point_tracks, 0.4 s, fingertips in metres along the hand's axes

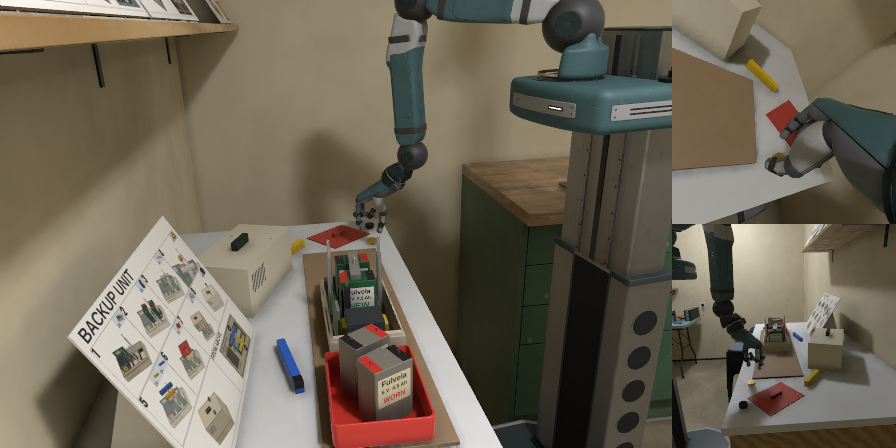R 93 7 1468, 4 93 36, -86 -15 49, 23, tips 15 20 125, 15 73 125, 6 43 74. Camera 587, -5 -94 -35
0: (368.7, 183.3, 1.425)
1: (376.4, 227.0, 1.458)
2: (362.4, 224.5, 1.479)
3 thumb: (0.015, 0.020, 0.125)
4 index: (0.015, 0.073, 0.125)
5 middle: (0.006, 0.043, 0.074)

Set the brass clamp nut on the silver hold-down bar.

0: (369.5, 184.3, 1.466)
1: (377.7, 226.7, 1.498)
2: (364.5, 224.2, 1.521)
